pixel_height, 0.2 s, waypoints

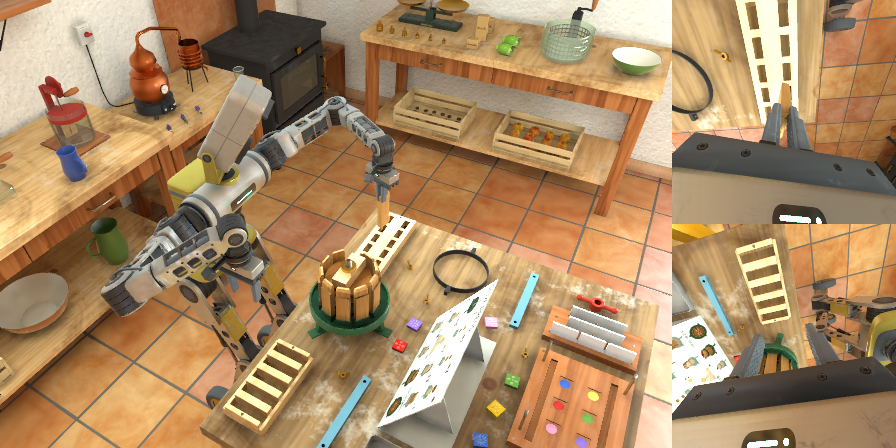R -256 1006 880, 0 100 0, -86 0 50, 58. L 121 1145 1415, 0 100 1, -67 0 74, 10. Base. Camera 1358, -2 67 75, 100 3 0

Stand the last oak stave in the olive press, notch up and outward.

R245291352 L373205226500529500490 B500500500
